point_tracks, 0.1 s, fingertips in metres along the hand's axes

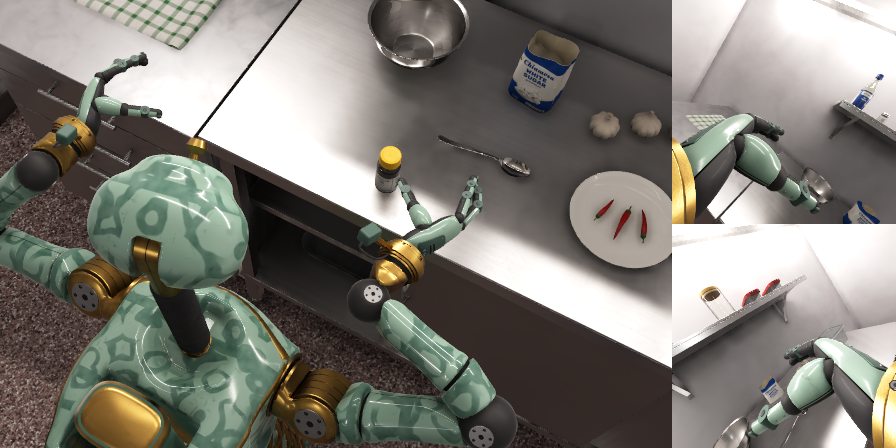R 141 -56 1047, 2 -83 55, 100 0 -4, 81, tips 13 -10 103, 18 89 104, 3 90 105. L -278 -204 1114, 94 -23 26, 32 88 -36, 81, tips 13 10 103, 18 -89 104, 3 -89 105. Camera 2114, 2 -46 -89
0: (442.0, 257.0, 0.980)
1: (400.4, 183.2, 1.049)
2: (473.1, 182.7, 1.045)
3 thumb: (0.013, -0.010, 0.103)
4 index: (0.018, 0.089, 0.104)
5 middle: (0.003, 0.090, 0.105)
10: (63.0, 100.4, 1.082)
11: (154.6, 113.0, 1.096)
12: (139.1, 57.8, 1.132)
13 thumb: (0.013, 0.010, 0.103)
14 index: (0.018, -0.089, 0.104)
15 middle: (0.003, -0.089, 0.105)

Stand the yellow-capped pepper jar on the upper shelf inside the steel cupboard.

0: (441.9, 247.8, 0.992)
1: (398.7, 179.9, 1.067)
2: (470.0, 178.3, 1.064)
10: (62.9, 100.5, 1.082)
11: (154.5, 113.1, 1.096)
12: (139.0, 57.8, 1.132)
